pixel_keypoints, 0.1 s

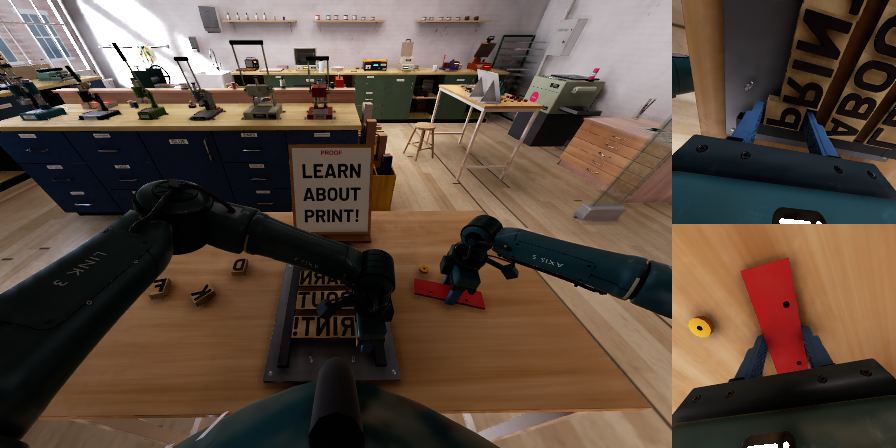R 301 179 596, 0 77 64, -26 62 -74, 49. L 62 239 494, 0 77 64, -1 -64 77, 55. Base. Head 0 40. Camera 534, 0 -77 -64

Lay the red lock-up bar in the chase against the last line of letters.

R628554498610584494613613504 L532612495525633496529683496 B500500500
